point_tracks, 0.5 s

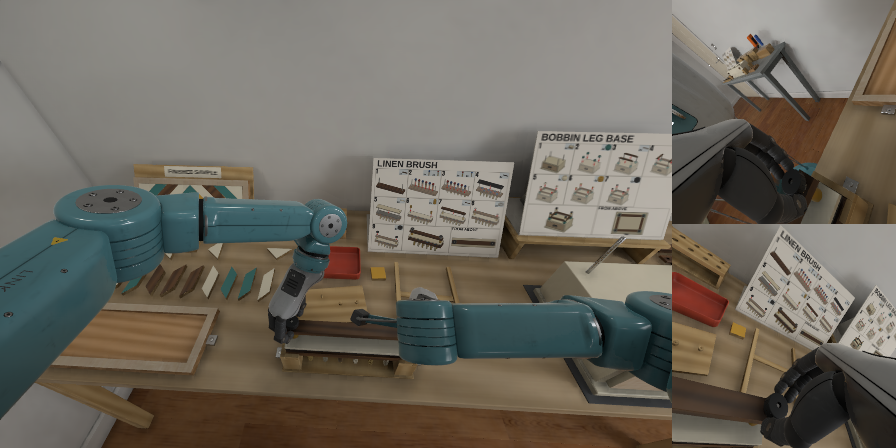R 147 204 524, 0 74 68, 51 -58 63, 31, tips 15 24 124, 22 70 125, 4 70 125. L -88 194 532, -1 74 68, 48 -59 65, 31, tips 15 -24 124, 21 -70 126, 4 -70 126. Base. Camera 1425, 0 -74 -67
0: (423.5, 292.5, 0.443)
1: (405.1, 337.4, 0.508)
2: (413.7, 316.2, 0.540)
3: (0.015, 0.024, 0.124)
4: (0.022, 0.070, 0.125)
5: (0.004, 0.070, 0.125)
10: (283.6, 285.2, 0.451)
11: (298.3, 309.7, 0.548)
12: (283.4, 330.8, 0.515)
13: (0.015, -0.024, 0.124)
14: (0.021, -0.070, 0.126)
15: (0.004, -0.070, 0.126)
base: (0.000, 0.000, 0.000)

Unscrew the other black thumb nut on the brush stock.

0: (423.3, 292.5, 0.443)
1: (406.6, 335.6, 0.511)
2: (412.2, 317.8, 0.538)
3: (0.015, 0.029, 0.124)
4: (0.022, 0.066, 0.125)
5: (0.004, 0.065, 0.125)
10: (283.6, 285.1, 0.451)
11: (294.8, 313.6, 0.542)
12: (287.3, 325.7, 0.523)
13: (0.015, -0.030, 0.125)
14: (0.021, -0.063, 0.126)
15: (0.004, -0.063, 0.126)
